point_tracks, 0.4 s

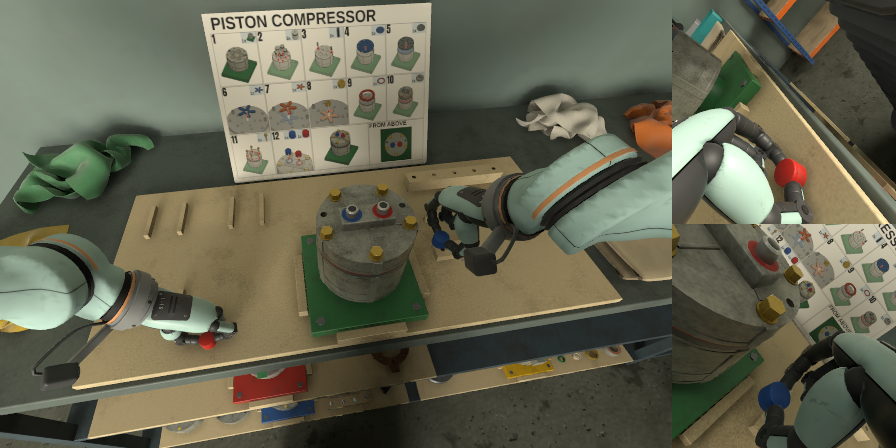R 146 21 426, -1 62 78, -33 -74 59, 8, tips 14 24 90, 16 52 92, 5 38 53. L -178 163 440, 0 63 78, -99 12 -10, 8, tips 14 -24 91, 15 -52 92, 5 -38 53. Base. Head -1 37. Camera 459, 0 -63 -78
0: (472.4, 172.8, 0.332)
1: (447.3, 246.5, 0.417)
2: (436.3, 230.8, 0.434)
3: (0.014, 0.024, 0.090)
4: (0.016, 0.052, 0.092)
5: (0.005, 0.038, 0.053)
10: (176.0, 301.3, 0.346)
11: (199.1, 339.6, 0.438)
12: (219.7, 336.5, 0.441)
13: (0.014, -0.024, 0.091)
14: (0.015, -0.052, 0.092)
15: (0.005, -0.038, 0.053)
base: (0.000, 0.000, 0.000)
head: (-0.017, 0.646)

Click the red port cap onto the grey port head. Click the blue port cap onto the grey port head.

0: (451.6, 104.2, 0.268)
1: (424.2, 205.4, 0.356)
2: (417.3, 193.2, 0.368)
3: (0.016, 0.039, 0.083)
4: (0.018, 0.037, 0.083)
10: (175.9, 301.1, 0.346)
11: (202.1, 339.0, 0.439)
12: (216.6, 336.8, 0.441)
13: (0.015, -0.030, 0.087)
14: (0.016, -0.045, 0.088)
